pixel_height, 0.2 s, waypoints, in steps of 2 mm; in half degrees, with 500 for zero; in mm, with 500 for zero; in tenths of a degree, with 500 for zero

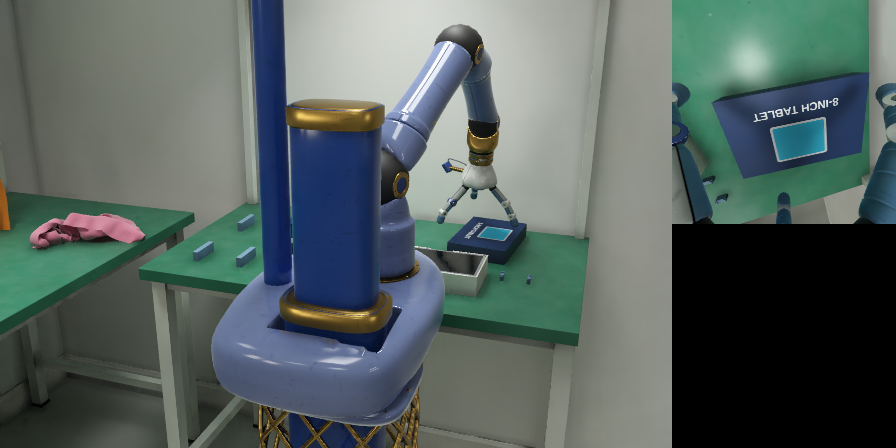R 350 579 1736, 0 99 14, 92 -6 40, 142, tips 0 -104 132, 89 52 133, -90 52 132. Base. Camera 1463, 0 32 95, 100 1 0

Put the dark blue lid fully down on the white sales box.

R481217438493517501500t500500500i501501499m500500500 B500500500
